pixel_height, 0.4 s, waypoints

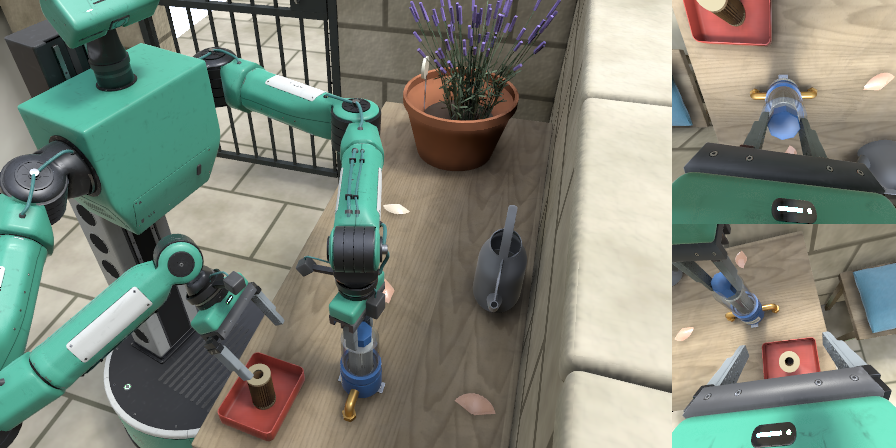R -168 785 581, 54 81 -22, -36 -1 -93, 110. L 1 812 623, 1 100 0, 52 -1 86, 44. Camera 974, -3 66 75, 100 5 0

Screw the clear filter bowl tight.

R260344189 L358332161501607501490
